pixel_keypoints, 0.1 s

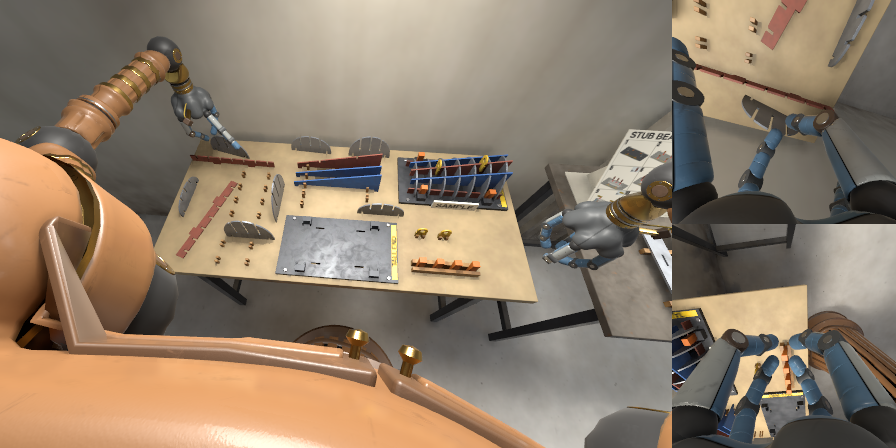R 567 70 699, 0 47 88, -83 49 -27, 29, tips 0 -25 179, 24 0 179, 0 24 179, -24 0 179. L -463 -329 992, 2 48 88, -55 74 -39, 14, tips 0 17 179, 144 0 159, 0 -17 179, -146 0 157. Base. Head 17 62. Camera 868, 0 -47 -88

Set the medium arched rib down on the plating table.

R757507501722532500713545502t500500499i500500500m500499500r501500500 L366310514376359510383347516t500500500i503500498m500500500r500500500 B500500500 E500500
